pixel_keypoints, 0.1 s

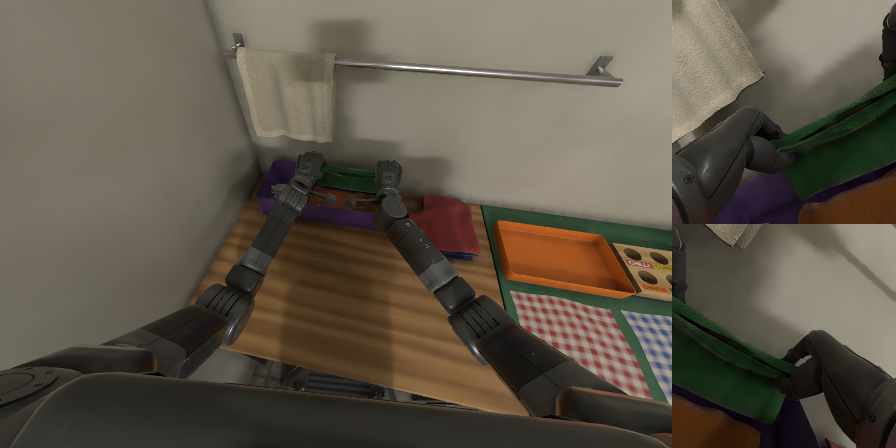R 138 -164 760, 3 -20 98, 13 -97 -20, 4, tips 16 32 125, 21 52 126, 8 51 126, -13 47 122, -28 88 109. L -43 -192 780, 25 -18 95, -12 97 21, 2, tips 15 -34 125, 21 -51 126, 1 -51 127, -13 -48 122, -28 -49 109. Base. Head 5 52. Camera 1418, 0 -60 -80

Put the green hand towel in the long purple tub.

R547423504539432504541425508t503538481i498479490m497488494r500500500l501500500 L474409504486420504486415508t505460481i498521490m504513493r500500500l500499500 B500500500
